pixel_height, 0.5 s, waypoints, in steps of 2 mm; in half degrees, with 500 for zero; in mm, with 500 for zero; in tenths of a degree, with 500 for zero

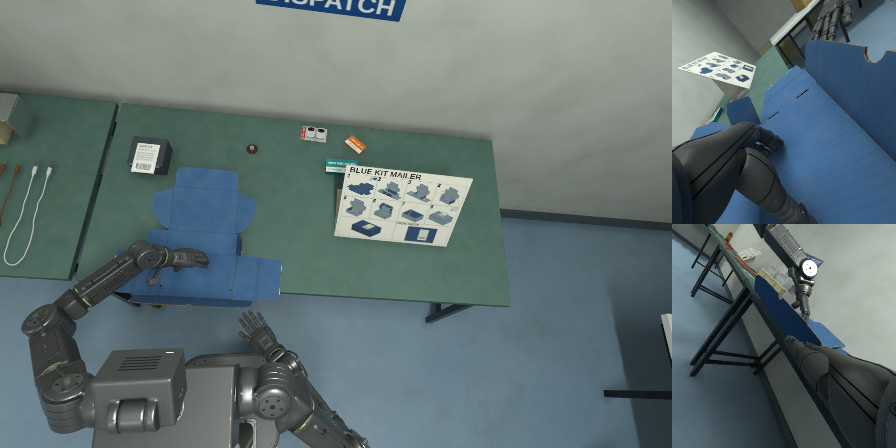R -90 1440 148, -20 95 24, -60 -31 74, 23, tips 46 87 63, 23 120 82, 4 126 89, -15 122 81, -34 103 71. L -321 1415 369, 2 100 1, -98 2 -19, 81, tips 13 11 103, 17 -89 104, 4 -89 104, -11 -91 102, -23 -88 86. Base. Camera 2227, 11 93 36, 99 -12 0

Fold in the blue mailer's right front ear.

R256335394500500499501t501500500i499499501m500503496r500500500l500501500 L190268401498500502500t500499500i500500500m498499503r500500500l499500500 B500500500
